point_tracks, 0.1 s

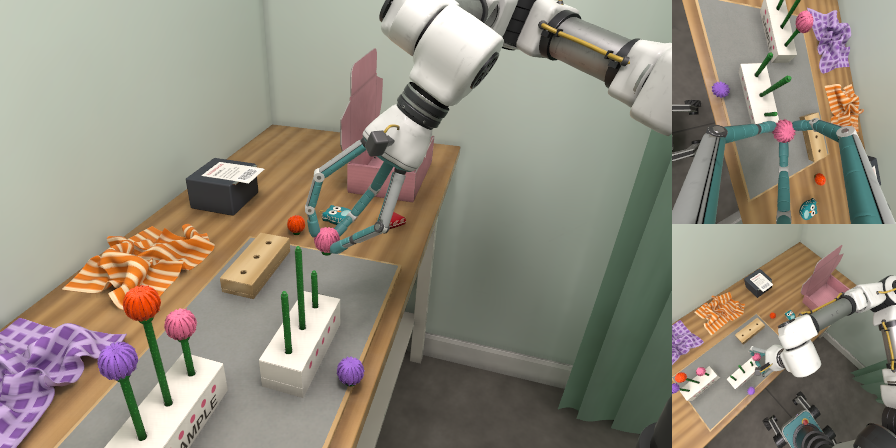R -8 17 704, -52 73 44, -43 -67 61, 26, tips 0 -20 199, 17 10 199, -16 9 199. Camera 1362, -1 -86 -51
0: (376.6, 168.1, 0.651)
1: (336.1, 246.7, 0.690)
2: (322.1, 224.1, 0.718)
3: (0.000, -0.020, 0.199)
4: (0.017, 0.010, 0.199)
5: (-0.016, 0.009, 0.199)

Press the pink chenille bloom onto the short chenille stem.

0: (375.6, 170.0, 0.650)
1: (332.9, 245.0, 0.693)
2: (323.3, 229.8, 0.712)
3: (0.000, -0.013, 0.197)
4: (0.007, 0.005, 0.196)
5: (-0.006, 0.004, 0.196)
